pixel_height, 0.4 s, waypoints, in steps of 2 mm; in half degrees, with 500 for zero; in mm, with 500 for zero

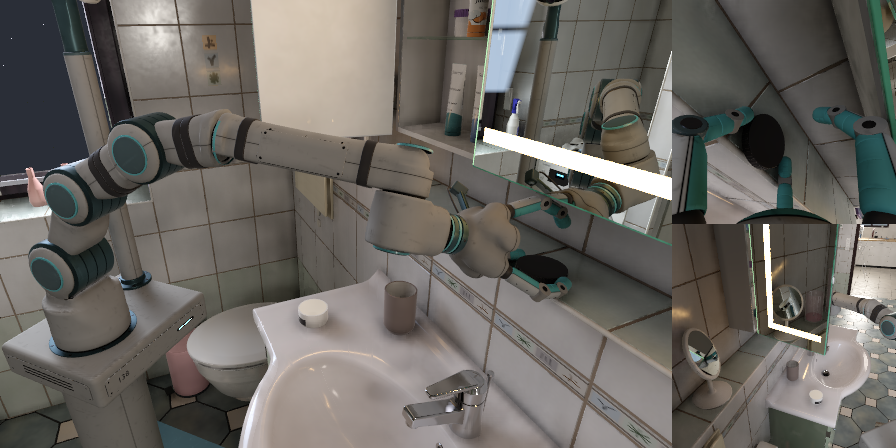R 338 336 617, 91 32 27, 40 -48 -78, 94, tips 0 -57 178, 48 28 179, -49 31 179. Camera 1500, -1 41 91, 100 2 0

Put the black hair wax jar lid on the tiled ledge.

R515257583500499500506t500500501i503502500m497498500
